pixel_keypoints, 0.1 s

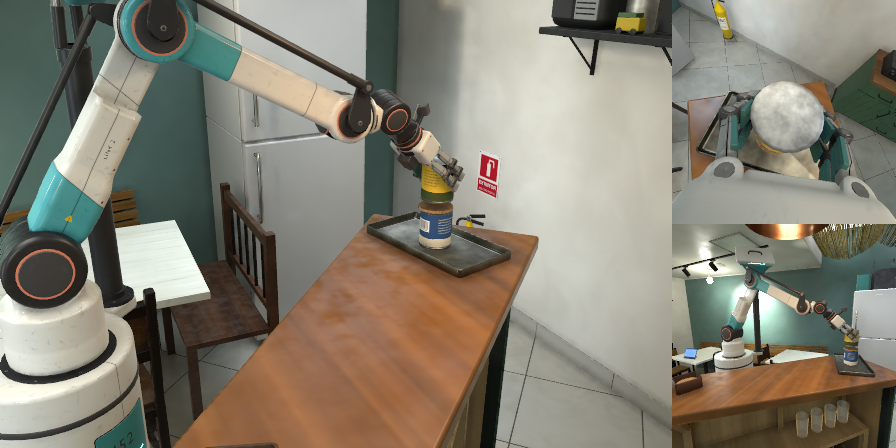R 237 -111 1415, 53 44 72, 69 27 -67, 74. Camera 594, 0 -93 -37

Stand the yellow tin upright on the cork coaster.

R579391503587427501617439505
